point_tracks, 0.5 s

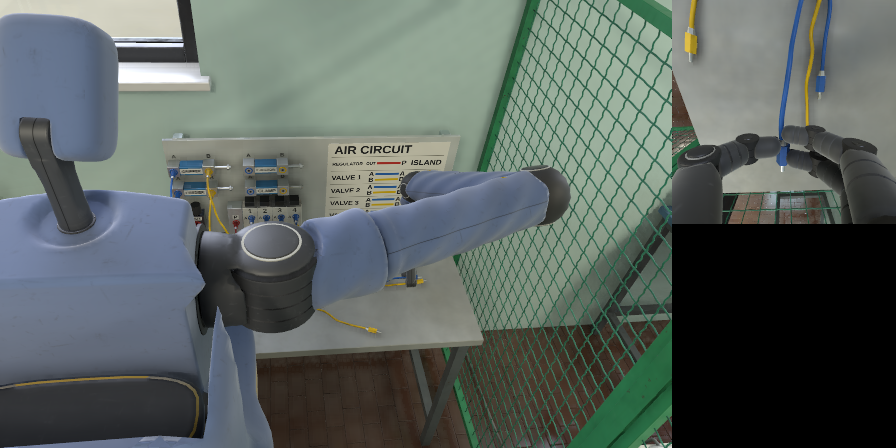R 233 171 1611, 8 74 67, 2 -67 74, 3, tips 0 -15 158, 15 6 160, -15 14 160. Base. Camera 1289, 5 -74 -68
0: (408.8, 250.2, 1.531)
1: (408.5, 279.4, 1.603)
2: (407.9, 274.0, 1.620)
3: (0.000, -0.015, 0.158)
4: (0.015, 0.006, 0.160)
5: (-0.015, 0.014, 0.160)
base: (0.000, 0.000, 0.000)

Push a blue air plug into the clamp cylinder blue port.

0: (390.6, 229.7, 1.488)
1: (391.8, 259.8, 1.563)
2: (390.1, 255.2, 1.577)
3: (0.000, 0.003, 0.147)
4: (0.015, -0.010, 0.150)
5: (-0.015, -0.001, 0.152)
